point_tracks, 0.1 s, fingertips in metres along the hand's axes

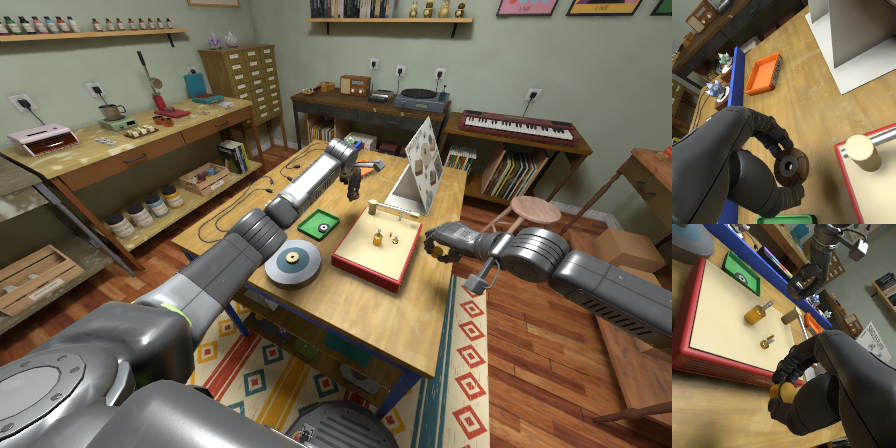R 261 76 583, 3 47 88, -58 -71 40, 18, tips 15 31 124, 23 60 124, 5 67 125, -10 43 56, -22 41 51. L 60 -108 794, 2 72 70, -28 67 -69, 37, tips 15 -20 124, 24 -73 125, 6 -73 125, -10 -42 56, -22 -41 51. Base. Camera 578, 0 -73 -68
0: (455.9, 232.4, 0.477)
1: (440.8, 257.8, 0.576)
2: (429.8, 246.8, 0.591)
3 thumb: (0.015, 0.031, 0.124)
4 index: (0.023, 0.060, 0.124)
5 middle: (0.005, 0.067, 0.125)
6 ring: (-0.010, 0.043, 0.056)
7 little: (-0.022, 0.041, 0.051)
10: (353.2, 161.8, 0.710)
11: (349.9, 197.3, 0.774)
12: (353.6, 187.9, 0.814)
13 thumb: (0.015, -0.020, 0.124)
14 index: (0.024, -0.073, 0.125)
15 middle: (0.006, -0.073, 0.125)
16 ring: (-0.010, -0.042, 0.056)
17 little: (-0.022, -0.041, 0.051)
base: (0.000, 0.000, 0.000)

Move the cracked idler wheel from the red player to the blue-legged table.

0: (456.0, 232.4, 0.476)
1: (438.6, 255.6, 0.578)
2: (432.0, 249.0, 0.587)
3 thumb: (0.014, 0.043, 0.120)
4 index: (0.023, 0.058, 0.123)
5 middle: (0.005, 0.058, 0.122)
6 ring: (-0.010, 0.044, 0.055)
7 little: (-0.021, 0.041, 0.051)
10: (351.5, 171.2, 0.744)
11: (348.8, 203.5, 0.811)
12: (351.2, 196.7, 0.841)
13 thumb: (0.016, -0.033, 0.122)
14 index: (0.023, -0.066, 0.124)
15 middle: (0.006, -0.066, 0.124)
17 little: (-0.021, -0.041, 0.051)
